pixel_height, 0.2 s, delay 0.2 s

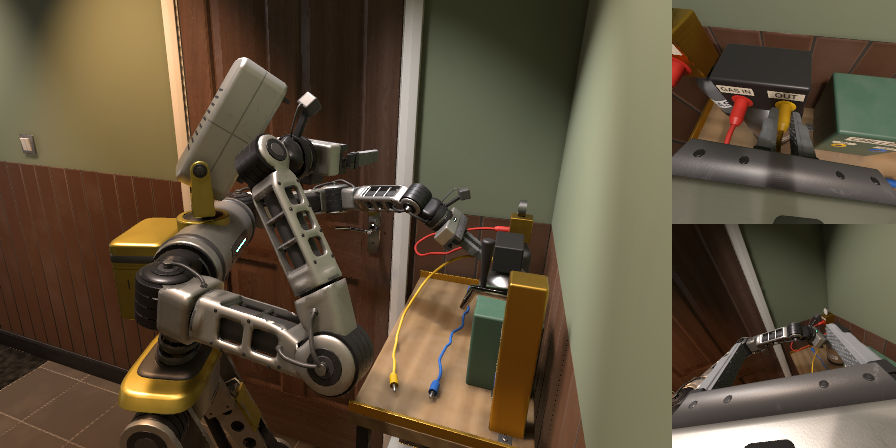R 14 133 795, 56 7 82, 82 4 -57, 110. L 356 413 996, 77 60 -21, -38 17 -91, 16. Base. Camera 621, 0 32 95, 100 0 0

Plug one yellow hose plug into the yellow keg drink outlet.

R345151487500500500500 L479253207504500498484 B501500499
